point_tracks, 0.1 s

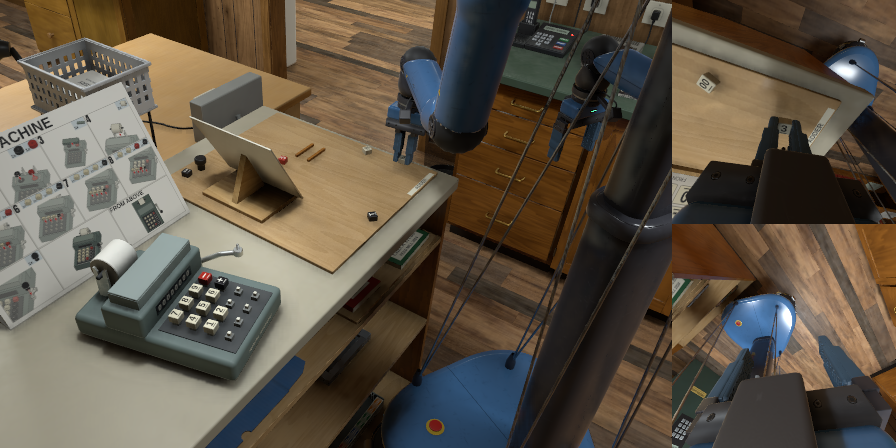R 534 -170 1356, -2 79 62, 88 -27 38, 94. L 159 -159 1417, -9 85 52, 89 30 -34, 18. Base. Camera 1636, 3 -79 -62
0: (585.2, 99.7, 1.282)
1: (551.5, 153.7, 1.335)
2: (588.5, 142.5, 1.378)
10: (410.1, 107.8, 1.355)
11: (409.8, 158.0, 1.411)
12: (394.8, 153.7, 1.424)
base: (0.000, 0.000, 0.000)

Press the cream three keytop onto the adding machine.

0: (585.2, 99.8, 1.282)
1: (551.4, 153.8, 1.334)
2: (588.4, 142.5, 1.378)
10: (401.8, 105.6, 1.317)
11: (399.1, 156.1, 1.377)
12: (390.6, 154.2, 1.382)
